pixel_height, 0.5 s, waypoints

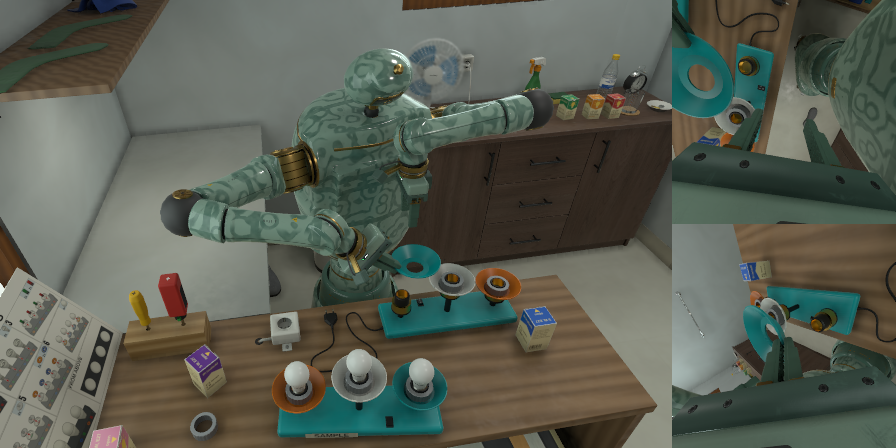R 107 705 755, 70 68 24, -64 74 -22, 3. L 158 672 906, 1 100 1, -15 -1 99, 58. Base. Camera 949, -2 61 79, 100 3 0

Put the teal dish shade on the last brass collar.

R383279180501478500501 L408213276500500500500 B500500500
